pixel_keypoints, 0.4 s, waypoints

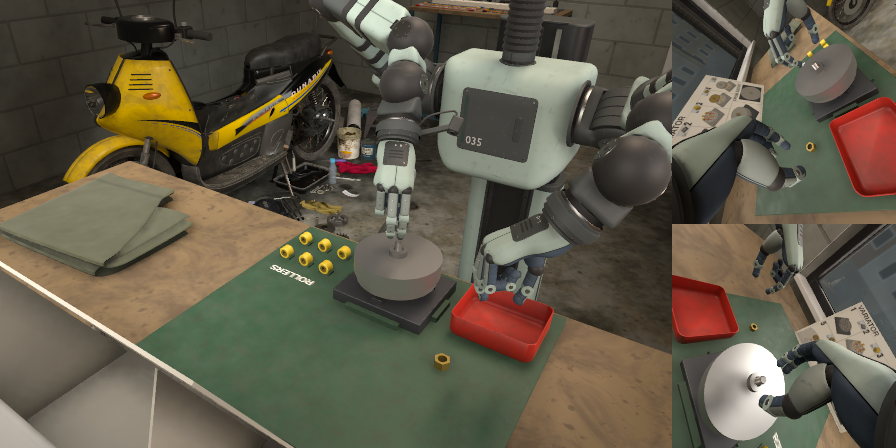R 90 -2 786, -3 87 49, -17 48 -86, 42, tips 13 12 104, 20 66 105, 5 67 105, -9 34 55. L 200 85 647, -1 87 49, 99 9 -14, 17, tips 13 -19 104, 13 -60 106, 6 -36 62, -9 -34 55. Base. Camera 519, 1 -87 -49

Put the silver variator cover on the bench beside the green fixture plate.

R569409512563508506560534516t500505500i500499500m500499500r500500500 L681472500t500500500i500500500m500500500r500500500 B500500500
